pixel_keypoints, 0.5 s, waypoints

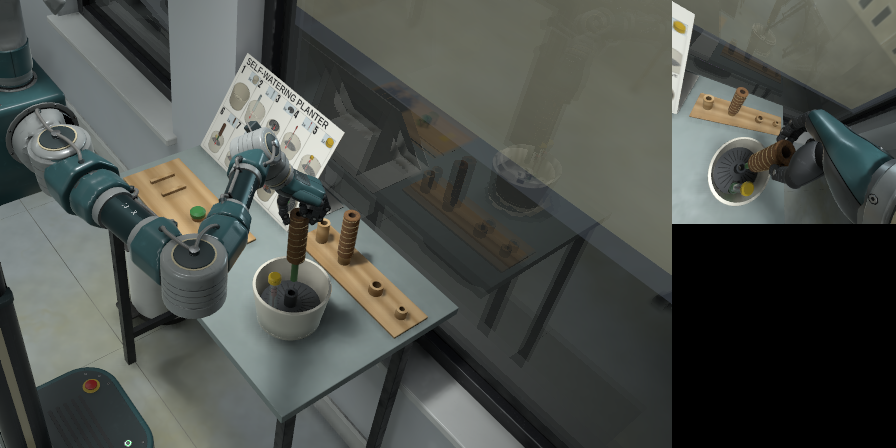R -73 -13 1483, -12 72 68, 95 -12 29, 35, tips 15 20 125, 24 69 125, 6 70 125, -10 41 62, -21 39 56. Base. Camera 1313, 12 -73 -68

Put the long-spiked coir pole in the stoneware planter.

R466453528451519528470516525t499504499i500498500m500499500r500500500l500500500 B500500500
